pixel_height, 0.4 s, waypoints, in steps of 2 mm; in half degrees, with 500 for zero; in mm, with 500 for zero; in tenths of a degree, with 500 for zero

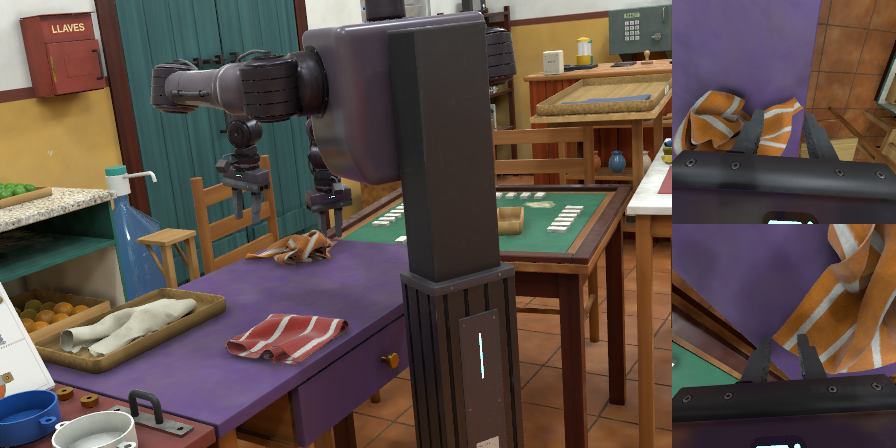R -68 514 1986, -4 99 9, -92 0 -38, 30. L -262 419 1872, -11 99 8, -80 -14 58, 45. Base. Camera 1341, -3 24 97, 99 11 0

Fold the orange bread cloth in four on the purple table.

R332237407 L246215461
